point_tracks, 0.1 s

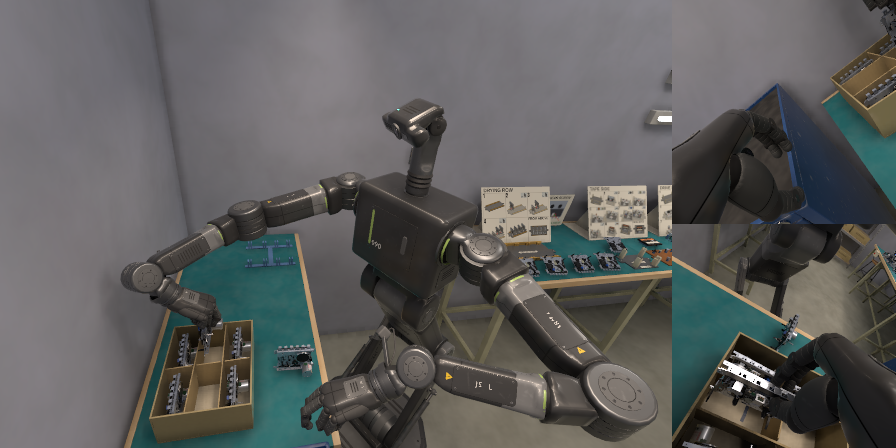R -355 264 904, -9 79 61, 99 -1 16, 9, tips 15 34 124, 24 57 126, 6 58 125, -10 43 56, -22 42 51. L -26 389 666, -39 84 39, 90 25 36, 42, tips 15 -18 124, 23 -75 125, 6 -76 125, -10 -40 66, -22 -39 59. Base. Camera 1686, 8 -86 -50
0: (196.3, 291.2, 0.831)
1: (198.0, 321.2, 0.902)
2: (209.1, 320.6, 0.906)
3: (0.015, 0.034, 0.124)
4: (0.024, 0.057, 0.126)
5: (0.006, 0.058, 0.125)
6: (-0.010, 0.043, 0.056)
7: (-0.022, 0.042, 0.051)
10: (346.4, 379.3, 0.619)
11: (336.1, 419.6, 0.677)
12: (307.7, 418.3, 0.654)
13: (0.015, -0.018, 0.124)
14: (0.023, -0.075, 0.125)
15: (0.006, -0.076, 0.125)
16: (-0.010, -0.040, 0.066)
17: (-0.022, -0.039, 0.059)
base: (0.000, 0.000, 0.000)

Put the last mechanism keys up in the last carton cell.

0: (197.2, 297.0, 0.841)
1: (200.3, 326.1, 0.912)
2: (208.0, 325.7, 0.915)
3: (0.017, 0.057, 0.115)
4: (0.021, 0.044, 0.121)
5: (0.005, 0.047, 0.120)
7: (-0.021, 0.041, 0.051)
10: (328.9, 367.5, 0.637)
11: (321.0, 407.1, 0.696)
12: (292.3, 400.4, 0.683)
14: (0.023, -0.076, 0.125)
16: (-0.010, -0.040, 0.065)
17: (-0.021, -0.039, 0.059)
